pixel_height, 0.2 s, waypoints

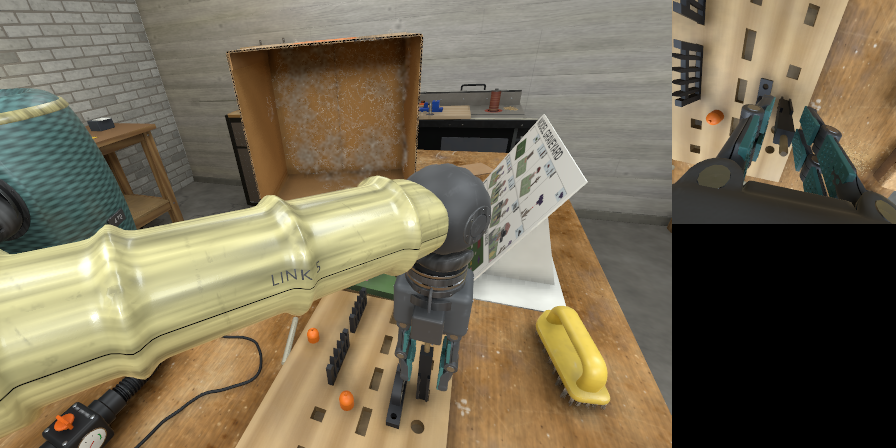R 89 385 275, 0 100 0, 93 0 -37, 33. Base. Camera 479, -4 51 86, 100 8 0

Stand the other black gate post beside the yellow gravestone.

R425362089500500500500
